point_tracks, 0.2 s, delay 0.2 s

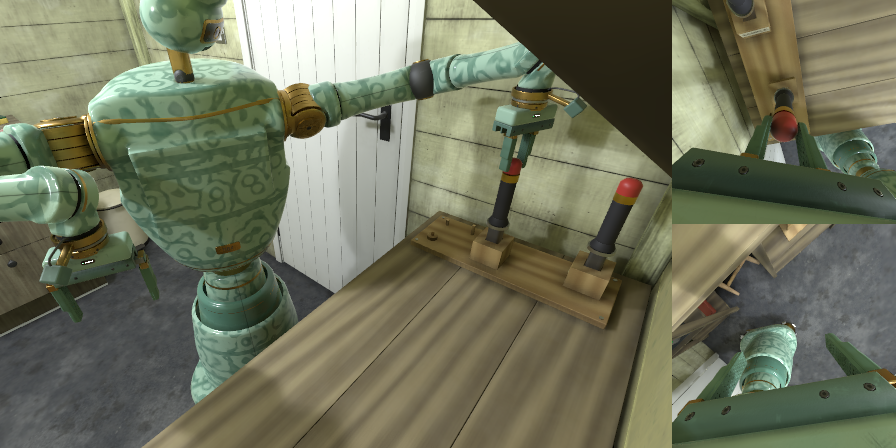R -379 135 601, 4 84 54, -92 24 -31, 110. L 377 -129 741, 4 84 54, -93 23 -30, 34. Base. Camera 1354, -4 -84 -54
0: (85.8, 245.2, 0.536)
1: (156.0, 289.8, 0.621)
2: (71.9, 313.3, 0.581)
10: (527.1, 104.6, 0.675)
11: (502.4, 164.6, 0.733)
12: (521.9, 160.0, 0.749)
base: (0.000, 0.000, 0.000)

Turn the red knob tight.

0: (85.9, 245.3, 0.536)
1: (156.1, 290.0, 0.621)
2: (72.0, 313.4, 0.581)
10: (527.5, 105.4, 0.676)
11: (506.5, 168.0, 0.721)
12: (517.9, 158.2, 0.761)
